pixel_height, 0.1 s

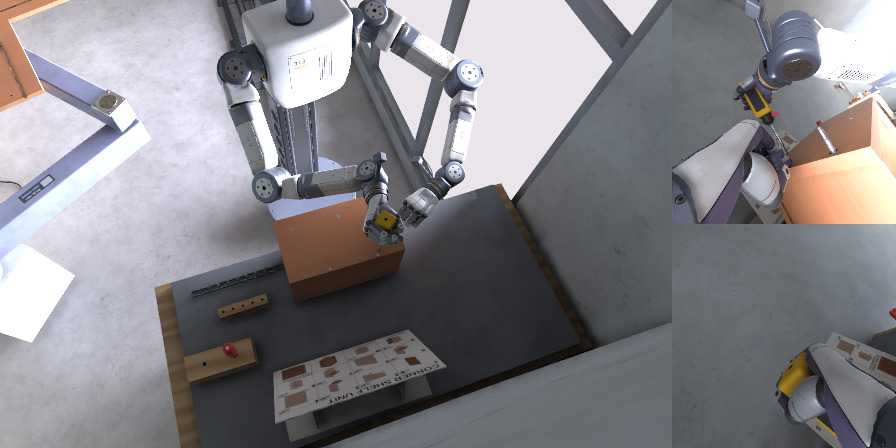R 155 996 432, 68 -10 -72, -73 -18 -66, 0, tips 24 50 100, 19 49 118, 6 30 85, -8 26 86, -22 38 100. L 171 1189 561, -58 62 -53, 39 78 48, 0, tips 21 -44 80, 17 -51 125, 6 -44 74, -10 -40 66, -23 -38 59. Base. Camera 1412, 0 90 43, 100 0 0

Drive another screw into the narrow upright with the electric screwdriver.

R399241409501505500500t502527478i500487493m500499491r501494487l503496497 L393225218501500500500t500500500i499499500m500500500r500500501l500500500 B500500500
